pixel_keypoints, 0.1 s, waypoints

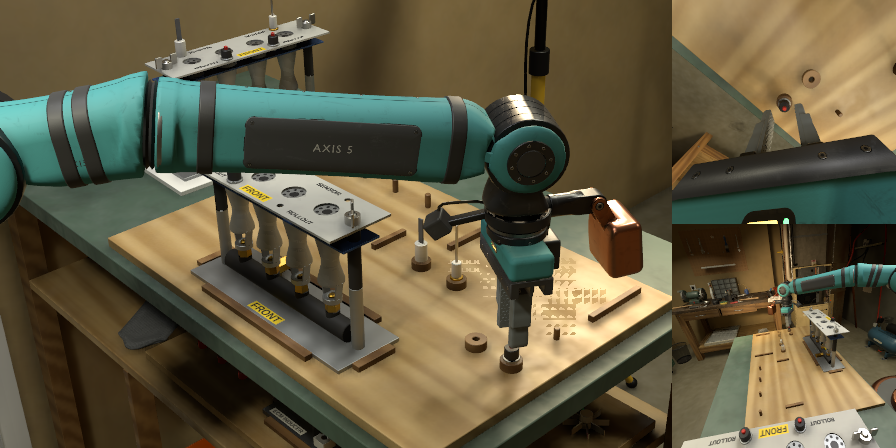R 198 115 1191, 4 87 48, -17 -47 87, 30. Camera 1608, -5 -87 -48

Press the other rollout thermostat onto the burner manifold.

R677546512
